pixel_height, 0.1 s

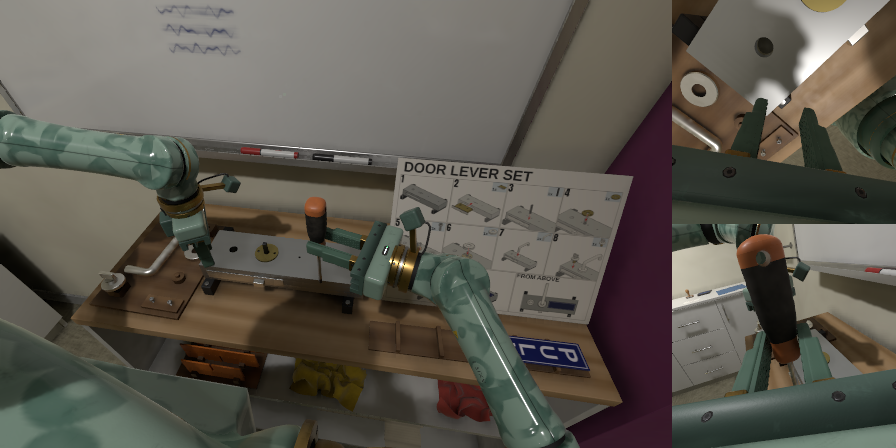R -22 361 339, -92 1 39, 39 -3 92, 27. L -251 467 402, 1 100 0, 39 0 -92, 33. Base. Camera 584, 1 69 72, 100 -1 0

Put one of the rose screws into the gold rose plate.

R318239223500500500474 L171264108500533501491 B500500500
